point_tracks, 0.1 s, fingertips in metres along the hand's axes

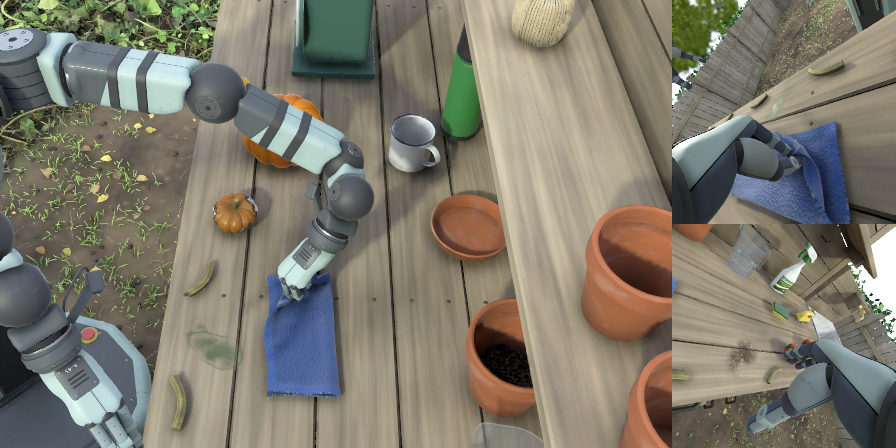R -274 236 875, -5 63 77, 71 57 -42, 81, tips 13 -10 103, 18 89 104, 3 90 105, -11 90 102. L -68 112 1196, -6 64 76, 75 -48 46, 0, tips 15 -29 105, 14 -42 105, 5 -38 53, -9 -36 47. Camera 1909, 5 -63 -77
0: (87.8, 369.9, 0.783)
1: (86.0, 389.5, 0.897)
2: (133.5, 446.0, 0.854)
3 thumb: (0.013, -0.010, 0.103)
4 index: (0.018, 0.089, 0.104)
5 middle: (0.003, 0.090, 0.105)
6 ring: (-0.011, 0.090, 0.102)
10: (295.3, 245.8, 1.105)
11: (298.7, 287.3, 1.201)
12: (289.4, 293.6, 1.192)
13 thumb: (0.015, -0.029, 0.105)
14 index: (0.014, -0.042, 0.105)
15 middle: (0.005, -0.038, 0.053)
16 ring: (-0.009, -0.036, 0.047)

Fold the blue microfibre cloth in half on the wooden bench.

0: (87.7, 369.8, 0.783)
1: (86.1, 389.5, 0.897)
2: (133.6, 446.0, 0.854)
10: (295.3, 245.8, 1.104)
11: (298.8, 287.4, 1.200)
12: (289.5, 293.7, 1.191)
13 thumb: (0.014, -0.046, 0.099)
14 index: (0.017, -0.026, 0.098)
